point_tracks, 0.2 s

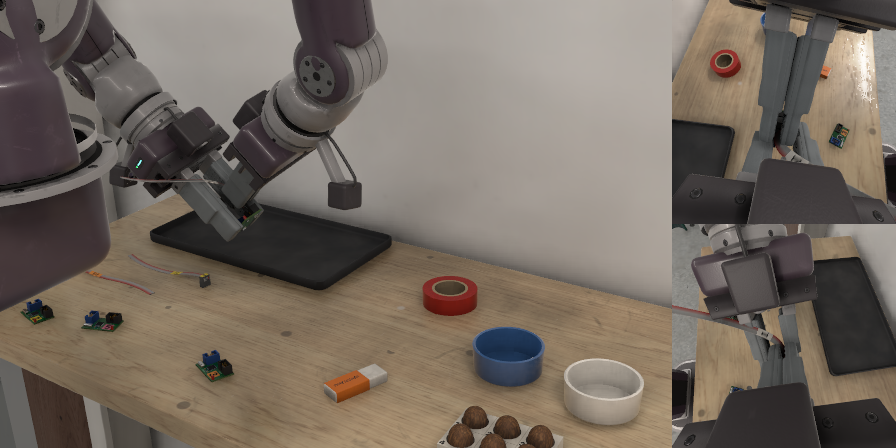R -99 -37 955, -46 46 76, 59 -48 65, 5. L -103 -6 970, 67 74 -4, -58 49 -66, 24. Camera 493, -5 -92 -39
0: (289.0, 125.3, 0.864)
1: (232.6, 193.1, 0.947)
2: (248.2, 182.3, 0.963)
10: (163.0, 134.2, 0.975)
11: (224.3, 227.4, 0.955)
12: (251.0, 207.5, 0.984)

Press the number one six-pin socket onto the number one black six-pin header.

0: (288.4, 125.3, 0.864)
1: (227.2, 196.5, 0.941)
2: (252.2, 179.2, 0.967)
10: (163.0, 133.9, 0.975)
11: (227.3, 224.8, 0.958)
12: (248.2, 209.3, 0.981)
